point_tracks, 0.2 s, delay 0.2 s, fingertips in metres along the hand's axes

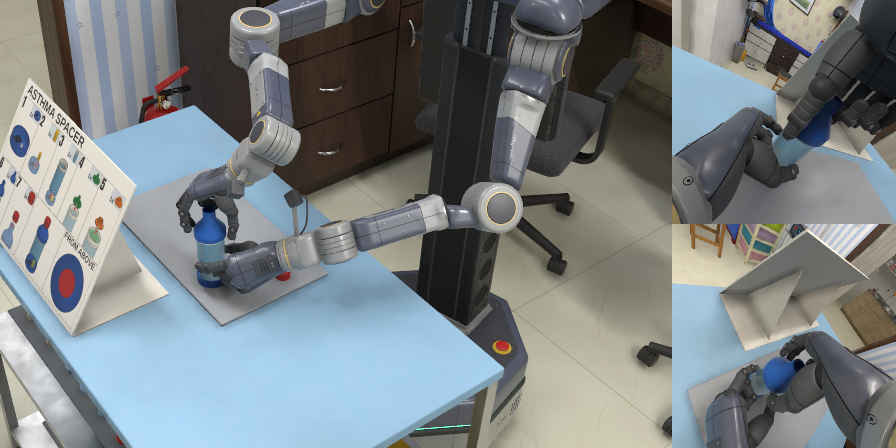R -225 8 1782, -5 78 62, -95 -22 20, 65, tips 14 7 125, 24 86 126, 7 87 126, -10 40 66, -21 40 59. L -225 62 1824, -73 -6 68, 62 -48 63, 29, tips 15 -17 124, 15 -77 125, 6 -45 63, -10 -43 56, -22 -42 51. Base. Camera 1251, 4 -78 -62
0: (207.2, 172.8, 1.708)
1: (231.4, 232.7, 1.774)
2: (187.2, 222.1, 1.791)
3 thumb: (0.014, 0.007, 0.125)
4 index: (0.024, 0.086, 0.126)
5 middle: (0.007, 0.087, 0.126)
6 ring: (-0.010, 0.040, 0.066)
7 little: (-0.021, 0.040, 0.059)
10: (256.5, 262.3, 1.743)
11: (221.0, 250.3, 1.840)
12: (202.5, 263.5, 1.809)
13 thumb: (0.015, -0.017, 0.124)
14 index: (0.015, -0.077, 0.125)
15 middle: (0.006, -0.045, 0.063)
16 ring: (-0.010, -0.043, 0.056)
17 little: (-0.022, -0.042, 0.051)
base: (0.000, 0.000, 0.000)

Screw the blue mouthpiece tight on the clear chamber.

0: (206.8, 168.0, 1.701)
1: (231.3, 228.4, 1.767)
2: (186.6, 217.6, 1.784)
3 thumb: (0.015, 0.006, 0.125)
4 index: (0.024, 0.087, 0.126)
5 middle: (0.006, 0.086, 0.126)
7 little: (-0.021, 0.039, 0.060)
10: (256.4, 261.8, 1.742)
11: (222.5, 248.8, 1.842)
12: (200.7, 264.5, 1.806)
13 thumb: (0.015, -0.009, 0.124)
14 index: (0.014, -0.085, 0.125)
15 middle: (0.006, -0.044, 0.064)
17 little: (-0.022, -0.042, 0.050)
